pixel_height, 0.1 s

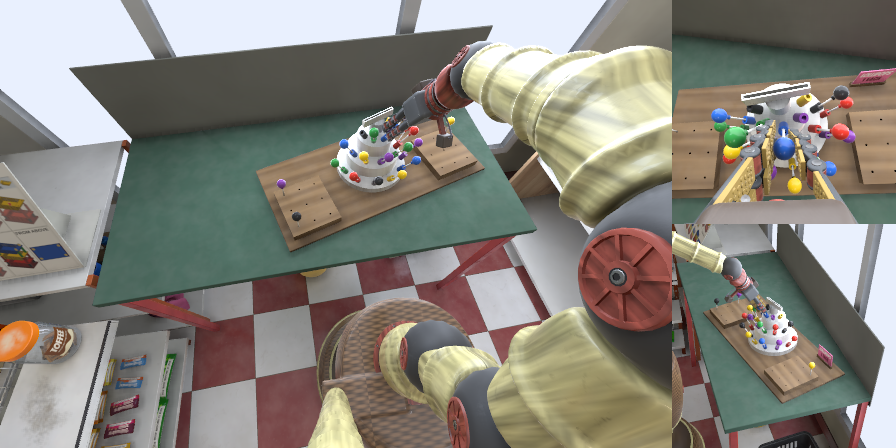R 153 501 542, -27 85 45, 90 6 43, 21. Camera 717, 0 88 47, 100 0 0

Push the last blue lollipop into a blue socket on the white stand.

R394129217500500501512
